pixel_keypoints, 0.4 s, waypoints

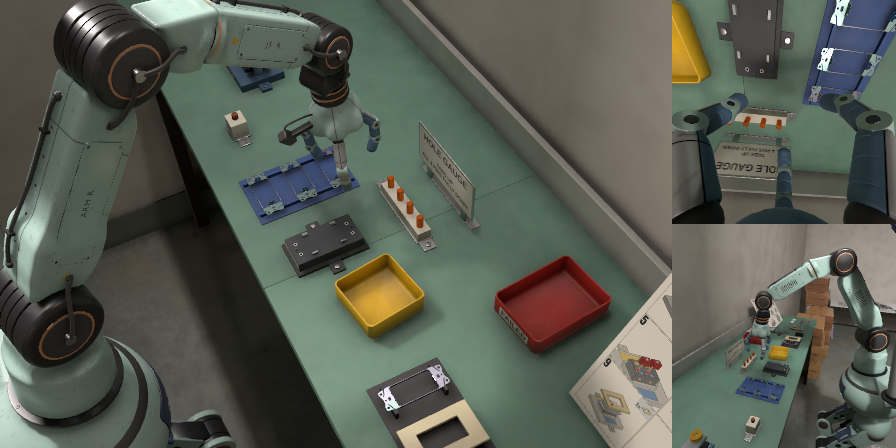R 15 -109 1355, 16 62 77, -4 -78 63, 91, tips 0 -54 147, 46 27 147, -46 26 147. Base. Camera 1940, -8 -65 -76

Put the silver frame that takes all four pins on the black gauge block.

R490297571499405568504336565t500500500i500500500m500500500 B500500500
